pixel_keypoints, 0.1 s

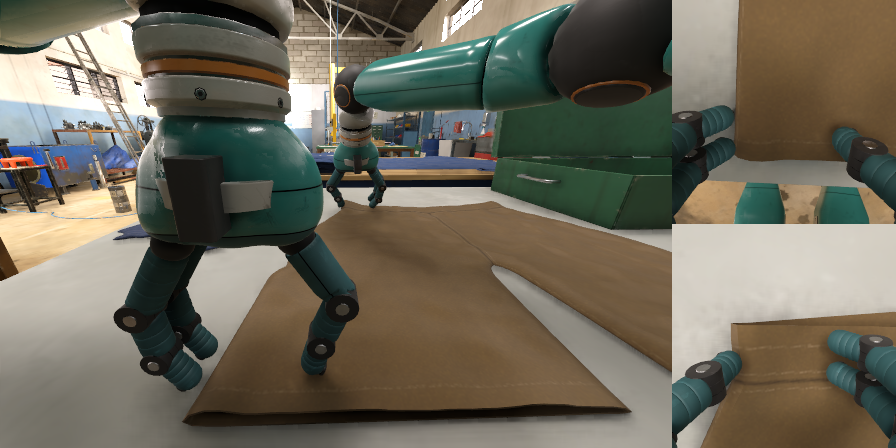R 48 -56 563, 7 71 70, 100 -7 -3, 55, tips 0 -36 145, 12 36 147, -12 36 147. L -55 88 164, -3 94 34, 100 2 2, 63, tips 0 40 146, 12 -40 147, -12 -40 147. Base. Head 0 20. Camera 170, 0 -94 -34

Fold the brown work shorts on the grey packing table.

R518395502504467502533463502t500500500i500500500m500500500 L402455526476707520367705521t500496500i500504500m500504500 E500500
